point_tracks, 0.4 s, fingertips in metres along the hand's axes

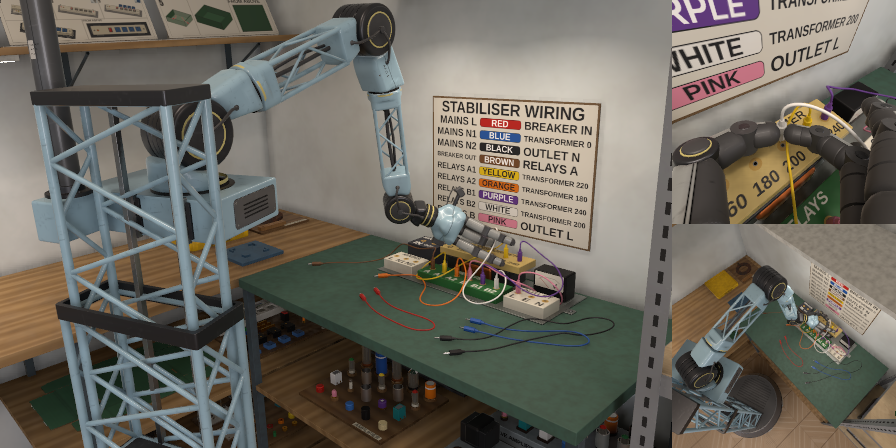R 423 42 1684, 93 34 16, 6 29 -95, 3, tips 0 -16 160, 30 95 177, 0 10 161, -30 94 176. Camera 1505, -5 -96 -29
0: (451.0, 223.6, 1.665)
1: (489.4, 237.1, 1.695)
2: (491.9, 239.8, 1.673)
3 thumb: (0.000, -0.016, 0.160)
4 index: (0.030, 0.095, 0.177)
5 middle: (0.000, 0.010, 0.161)
6 ring: (-0.030, 0.094, 0.176)

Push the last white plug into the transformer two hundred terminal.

0: (450.7, 226.3, 1.669)
1: (489.2, 239.9, 1.698)
2: (491.4, 242.2, 1.679)
3 thumb: (0.000, -0.006, 0.154)
5 middle: (0.000, -0.004, 0.153)
